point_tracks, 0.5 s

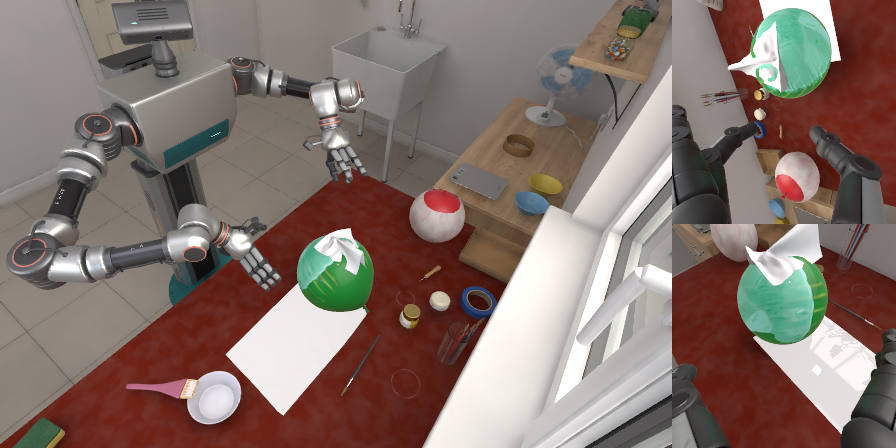R -180 86 1088, 69 38 62, 23 70 -68, 126, tips 0 -102 125, 23 102 129, 0 102 129, -23 102 129. L 16 -137 1161, 21 94 27, -43 -15 89, 60, tips 0 40 145, 23 -102 129, 0 -38 147, -23 -103 129. Base. Camera 1081, 5 -71 -70
0: (233.8, 238.7, 1.014)
1: (267.5, 235.1, 1.138)
2: (273.7, 274.5, 1.039)
3: (0.000, -0.102, 0.125)
4: (0.023, 0.102, 0.129)
5: (0.000, 0.102, 0.129)
6: (-0.023, 0.102, 0.129)
10: (331.8, 136.5, 1.129)
11: (334.6, 176.2, 1.197)
12: (346.7, 177.5, 1.126)
13: (0.000, 0.040, 0.145)
14: (0.023, -0.102, 0.129)
15: (0.000, -0.038, 0.147)
16: (-0.023, -0.103, 0.129)
base: (0.000, 0.000, 0.000)

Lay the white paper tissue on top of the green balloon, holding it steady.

done
